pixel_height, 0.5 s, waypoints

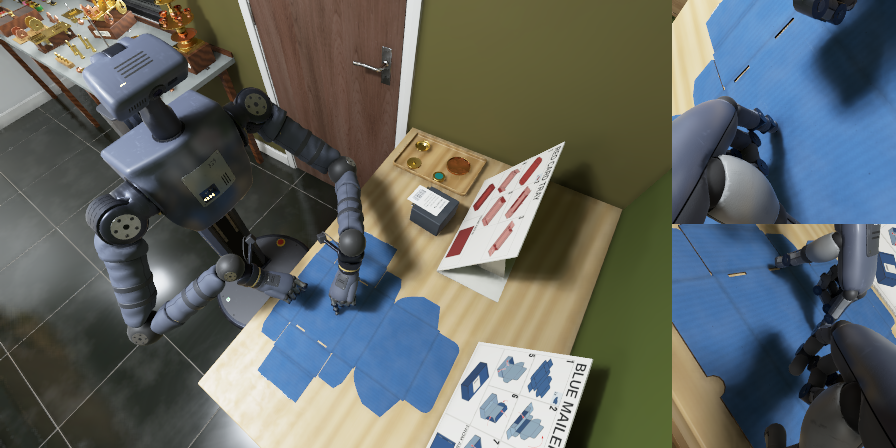R -227 933 353, 9 100 -1, 99 -9 -12, 29, tips 16 17 107, 16 77 108, 6 44 75, -10 41 66, -21 39 60. L -56 947 339, 21 98 6, 54 -16 82, 73, tips 15 12 123, 15 -107 123, 6 -44 75, -10 -40 66, -21 -39 60. Base. Camera 969, -8 84 53, 100 9 0

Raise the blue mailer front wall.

R291289034500500500501t500499500i500501500m500500500r500500500l501500499 L347295009501500500499t500500500i501503501m500501501r500500500l500500500 B500500500
